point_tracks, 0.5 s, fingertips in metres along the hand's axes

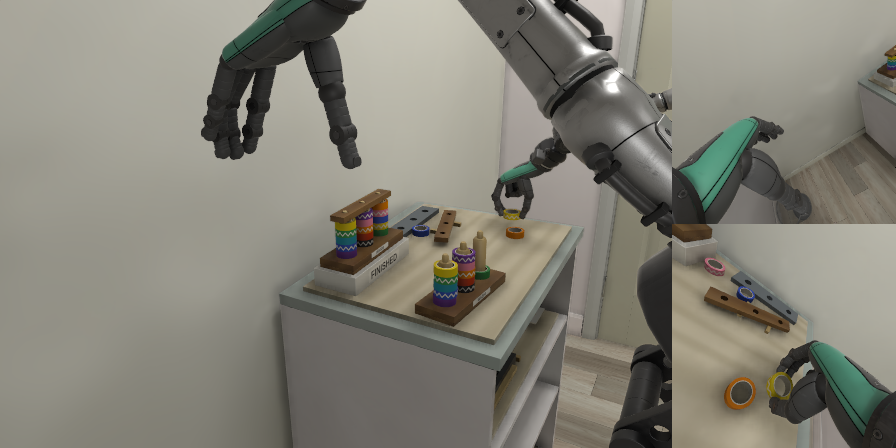R 433 -30 1358, 5 93 36, -76 -20 61, 34, tips 15 20 124, 24 69 125, 6 70 125, -10 40 63, -21 39 57. L -38 -67 487, 5 93 36, 83 16 -53, 96, tips 15 12 123, 21 -106 124, 4 -106 125, -13 -107 122, -28 -104 102. Base. Camera 532, -5 -93 -36
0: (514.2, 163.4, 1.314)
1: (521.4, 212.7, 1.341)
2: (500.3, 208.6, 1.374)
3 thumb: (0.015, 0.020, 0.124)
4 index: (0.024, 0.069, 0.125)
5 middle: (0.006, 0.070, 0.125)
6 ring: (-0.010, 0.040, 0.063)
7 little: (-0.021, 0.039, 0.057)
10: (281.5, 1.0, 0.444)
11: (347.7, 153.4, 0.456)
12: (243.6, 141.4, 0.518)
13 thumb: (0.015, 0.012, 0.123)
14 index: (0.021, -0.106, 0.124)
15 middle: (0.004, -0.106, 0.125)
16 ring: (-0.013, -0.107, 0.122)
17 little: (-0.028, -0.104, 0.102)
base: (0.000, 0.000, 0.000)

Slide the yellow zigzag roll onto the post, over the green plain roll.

0: (504.3, 157.6, 1.198)
1: (509.4, 210.9, 1.230)
2: (492.8, 207.8, 1.254)
3 thumb: (0.017, 0.040, 0.120)
4 index: (0.023, 0.059, 0.123)
5 middle: (0.006, 0.059, 0.122)
6 ring: (-0.010, 0.040, 0.058)
7 little: (-0.021, 0.040, 0.053)
10: (281.0, 1.3, 0.444)
11: (347.3, 153.9, 0.456)
12: (243.2, 141.8, 0.518)
